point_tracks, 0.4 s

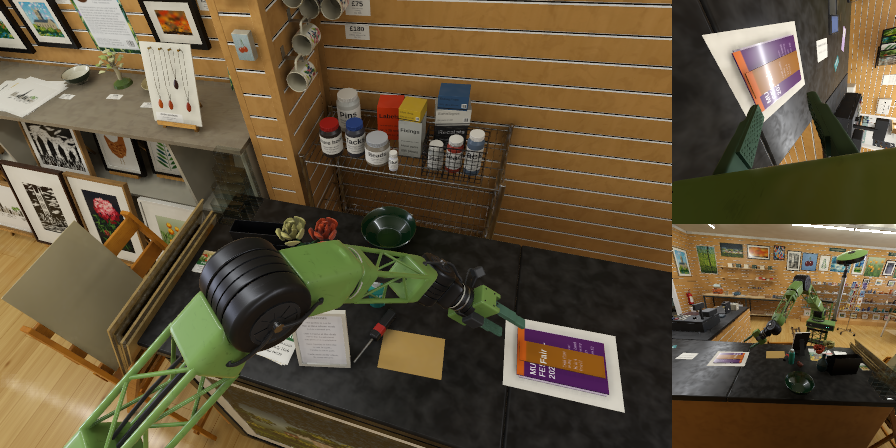R 406 241 1000, 84 49 23, 47 -44 -77, 58. Camera 1077, -11 -65 -75
0: (470.1, 303.5, 0.972)
1: (497.0, 330.9, 1.030)
2: (523.0, 322.4, 0.970)

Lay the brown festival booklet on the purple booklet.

0: (460.6, 287.7, 0.909)
1: (482.3, 320.8, 0.983)
2: (526.1, 304.8, 0.889)
